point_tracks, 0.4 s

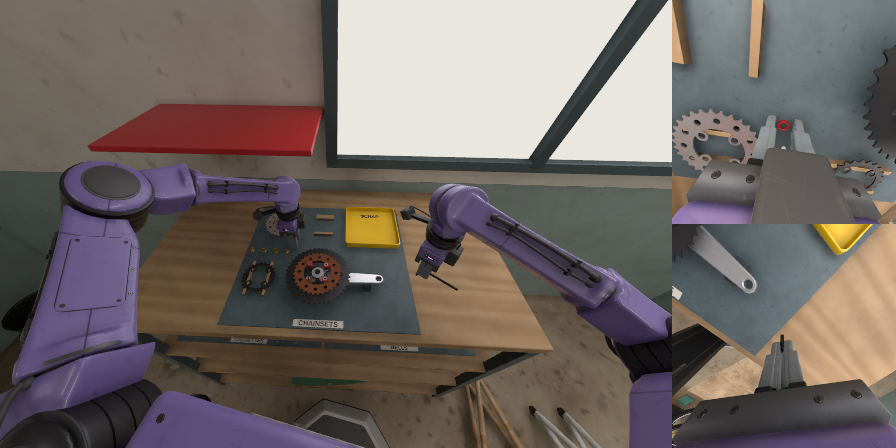R 218 115 550, 0 70 72, 64 -55 54, 4. L -138 57 748, 0 69 72, -5 72 -69, 24. Base. Head 13 46. Camera 598, 0 -70 -72
0: (439.9, 238.2, 0.464)
1: (421.5, 273.2, 0.544)
2: (425.6, 266.6, 0.557)
10: (288.0, 214.0, 0.662)
11: (292.3, 245.1, 0.733)
12: (294.7, 234.9, 0.764)
base: (0.000, 0.000, 0.000)
head: (0.220, 0.800)

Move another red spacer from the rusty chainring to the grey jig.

0: (440.0, 238.3, 0.464)
1: (421.9, 272.6, 0.544)
2: (425.4, 267.2, 0.555)
10: (288.0, 208.0, 0.626)
11: (292.6, 241.4, 0.697)
12: (295.1, 230.8, 0.728)
head: (0.218, 0.801)
